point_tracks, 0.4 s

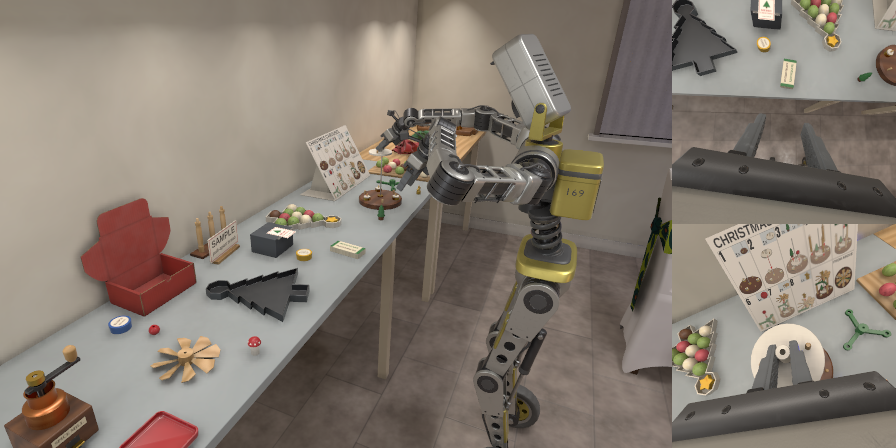R 195 -336 1992, -53 46 71, 65 -32 69, 17. L 216 -124 1400, -40 67 63, 61 -33 73, 50. Base. Camera 774, -1 -91 -41
0: (396.5, 129.9, 1.907)
1: (377.0, 147.4, 1.980)
2: (381.9, 145.7, 2.005)
10: (425.0, 153.3, 1.324)
11: (410.3, 180.1, 1.425)
12: (399.1, 186.0, 1.375)
base: (0.000, 0.000, 0.000)

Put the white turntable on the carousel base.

0: (397.7, 132.2, 1.927)
1: (379.1, 149.1, 2.003)
2: (382.7, 147.9, 2.022)
10: (425.1, 153.2, 1.324)
11: (410.3, 180.1, 1.425)
12: (399.1, 186.0, 1.374)
